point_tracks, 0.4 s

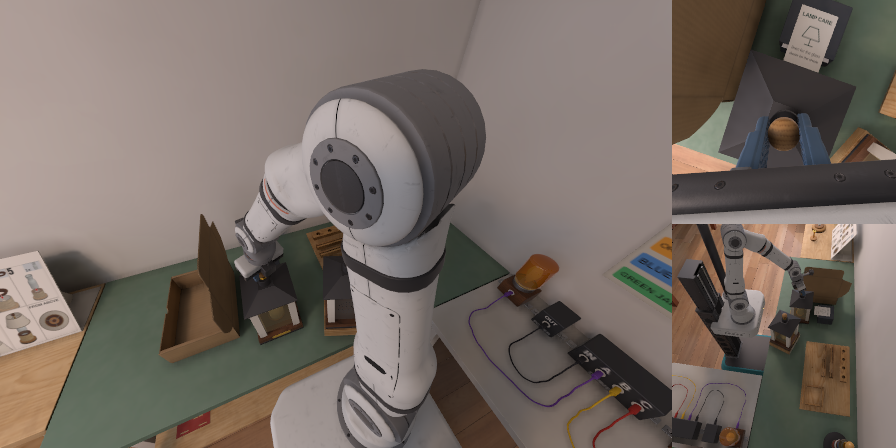R -214 141 643, -23 56 80, 69 -49 54, 27. Base. Camera 799, 0 -74 -67
0: (258.9, 253.3, 0.547)
1: (253.4, 277.1, 0.631)
2: (267.5, 267.2, 0.656)
base: (0.000, 0.000, 0.000)

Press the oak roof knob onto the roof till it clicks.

0: (259.9, 255.6, 0.555)
1: (258.5, 276.2, 0.645)
2: (264.4, 272.1, 0.656)
